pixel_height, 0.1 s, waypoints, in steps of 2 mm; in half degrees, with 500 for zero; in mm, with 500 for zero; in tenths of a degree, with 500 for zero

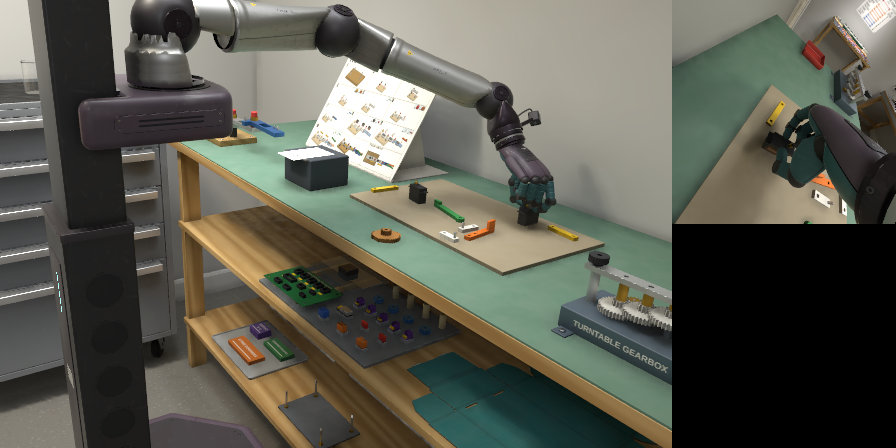R 405 412 1187, 0 100 0, 55 0 -83, 6, tips 18 31 106, 19 62 108, 7 43 65, -9 41 57, -21 41 52. Base. Camera 1301, 1 36 93, 100 -4 0

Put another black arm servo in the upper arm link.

R532167489501500501494t500506497i501492496m500501498r500500500l500501498 B500500500
